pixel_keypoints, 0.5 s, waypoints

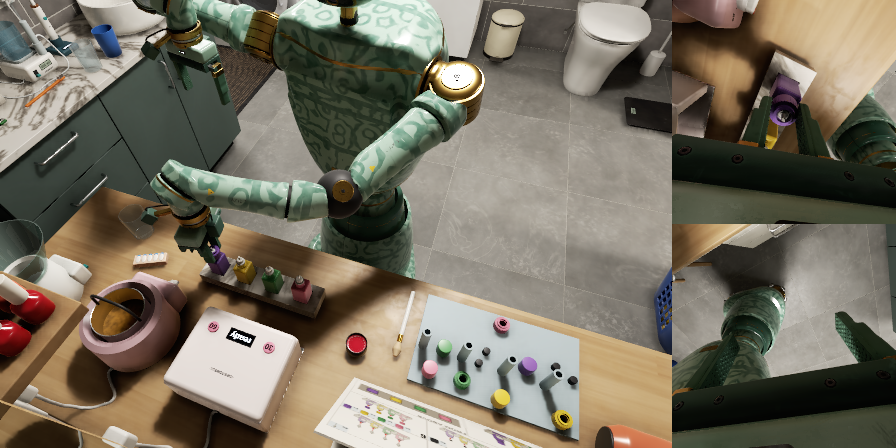R -304 -310 918, 4 61 79, -84 -41 36, 110. L -272 60 864, 4 62 78, 15 -78 61, 28. Base. Camera 805, -4 -61 -79

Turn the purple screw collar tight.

R353226500 L359489502381530498373550507 B500500500
